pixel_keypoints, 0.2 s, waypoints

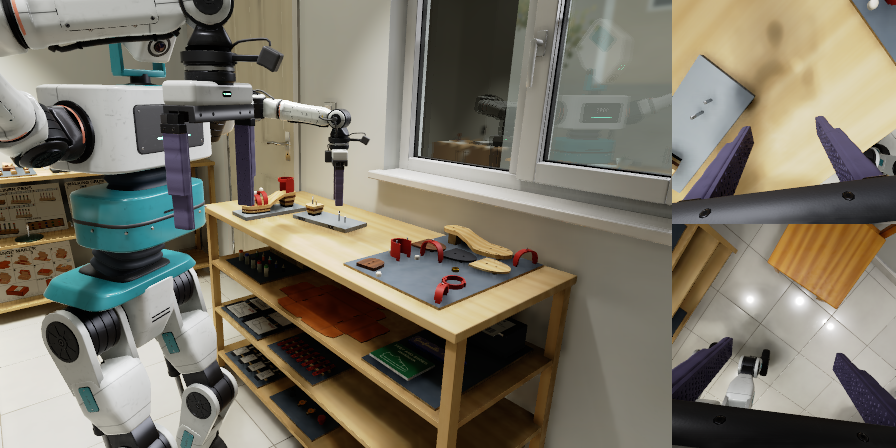R -163 -23 625, -1 96 28, -38 25 -89, 128. L 7 -83 1490, -2 96 28, 6 28 -96, 79. Base. Camera 472, 1 -96 -28

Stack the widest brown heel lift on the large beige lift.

R377342500 L509412461506473461509462463
